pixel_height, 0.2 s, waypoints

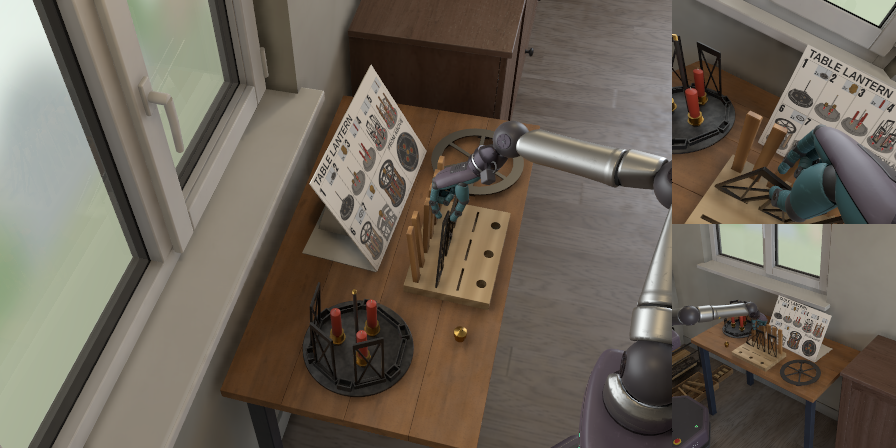R 168 1447 1227, -8 96 -25, -95 0 30, 8, tips 15 30 124, 15 63 125, 6 43 75, -10 40 66, -21 39 60. Base. Camera 1631, -4 77 64, 100 5 0

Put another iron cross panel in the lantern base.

R445217176500500500499t500500500i500500500m500500500r500500499l500500500 B500500500
